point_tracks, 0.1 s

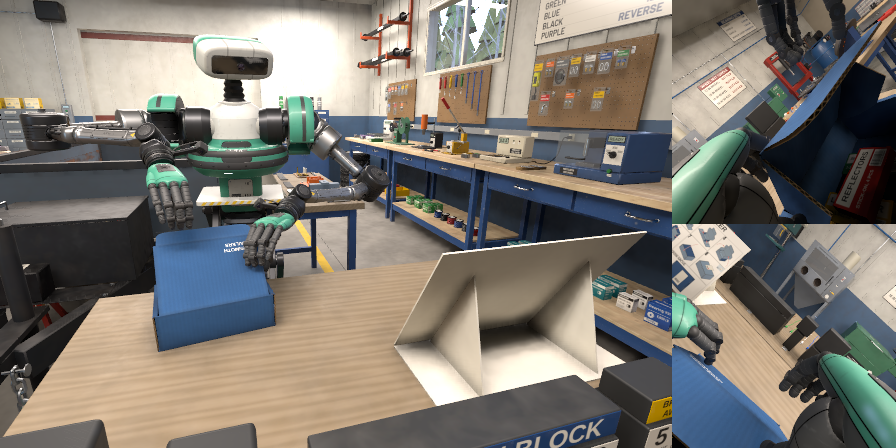R -329 -4 788, 13 99 9, 54 0 -84, 56, tips 15 12 125, 21 83 125, 4 84 125, -13 85 122, -28 86 109. L -176 89 836, -14 96 -24, 32 28 91, 50, tips 15 -14 124, 21 -79 125, 4 -79 125, -12 -79 121, -27 -81 110. Base. Camera 1252, 0 -96 -29
0: (172.1, 165.3, 0.777)
1: (178.5, 221.3, 0.820)
2: (185.1, 221.3, 0.756)
3: (0.015, 0.012, 0.125)
4: (0.021, 0.083, 0.125)
5: (0.004, 0.084, 0.125)
6: (-0.013, 0.085, 0.122)
7: (-0.028, 0.086, 0.109)
10: (267.4, 211.8, 0.865)
11: (265.3, 264.7, 0.867)
12: (249.6, 259.2, 0.804)
13: (0.015, -0.014, 0.124)
14: (0.021, -0.079, 0.125)
15: (0.004, -0.079, 0.125)
16: (-0.012, -0.079, 0.121)
17: (-0.027, -0.081, 0.110)
base: (0.000, 0.000, 0.000)

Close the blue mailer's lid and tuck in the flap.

0: (177.8, 174.4, 0.785)
1: (183.4, 229.0, 0.831)
2: (190.6, 230.6, 0.765)
3: (0.015, 0.010, 0.125)
4: (0.022, 0.083, 0.125)
5: (0.004, 0.083, 0.125)
6: (-0.013, 0.084, 0.122)
10: (267.1, 212.0, 0.865)
11: (265.1, 264.8, 0.867)
12: (249.5, 259.5, 0.805)
13: (0.015, -0.015, 0.124)
14: (0.021, -0.075, 0.125)
16: (-0.012, -0.080, 0.121)
